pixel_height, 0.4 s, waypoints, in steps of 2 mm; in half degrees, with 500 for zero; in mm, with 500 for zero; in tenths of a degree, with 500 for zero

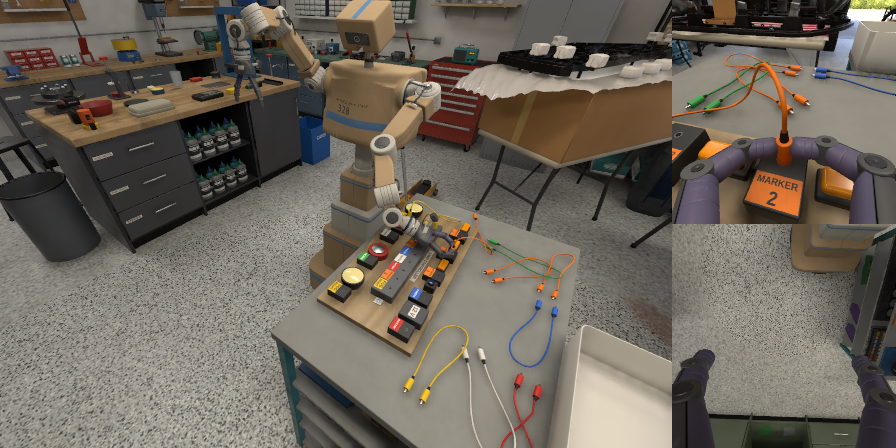R -342 329 1238, -1 100 -2, 80 0 -60, 126, tips 0 -74 146, 0 74 147. L 395 663 732, 88 34 -34, -35 -4 -94, 7, tips 0 12 128, 0 -11 130. Base. Camera 1551, 0 60 80, 100 0 0

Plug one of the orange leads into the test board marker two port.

R248100611i500500500 L454250443500500500493t500500500i500501500 B500500500
